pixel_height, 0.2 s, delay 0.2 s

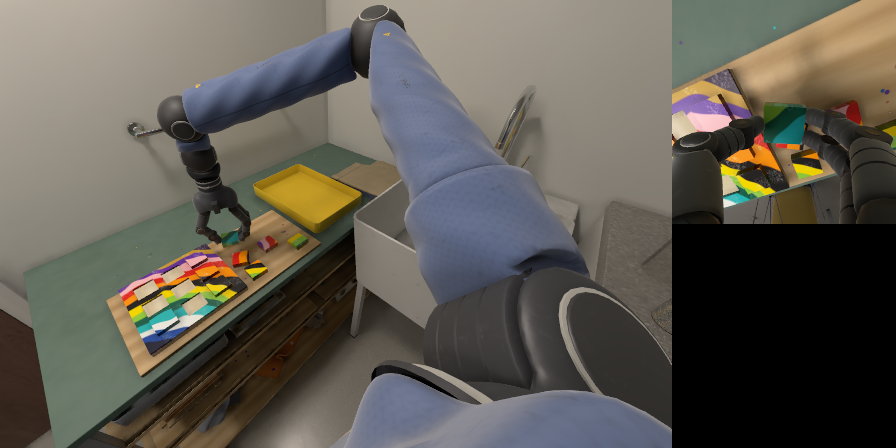R -330 526 565, -1 100 1, 93 0 37, 45, tips 0 -34 176, 15 33 178, -15 34 178. Head -42 40. Camera 616, 0 65 76, 100 0 0

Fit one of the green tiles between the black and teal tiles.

R209258090499563500486t500510498i500493498m500493498
